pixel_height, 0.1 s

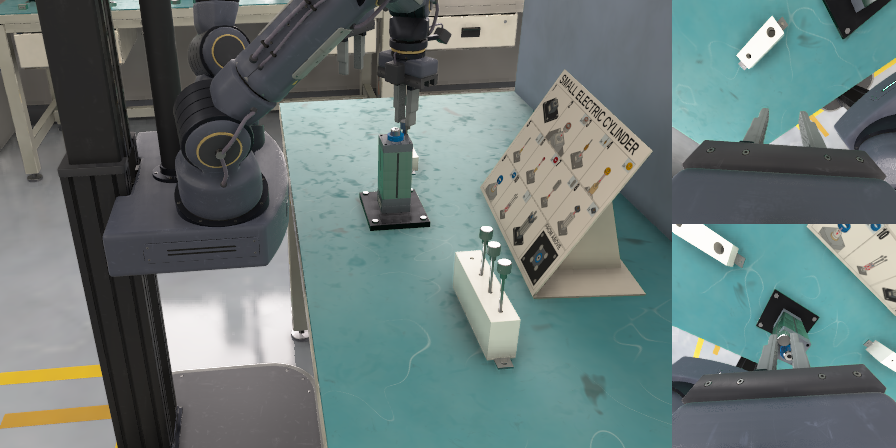R 127 489 1319, -1 100 0, 67 1 -74, 17. L 27 457 1556, 0 100 0, -62 0 -78, 43. Base. Camera 680, -1 48 88, 100 1 0

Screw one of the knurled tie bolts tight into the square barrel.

R404117191499553499492 L350065224 B500500500
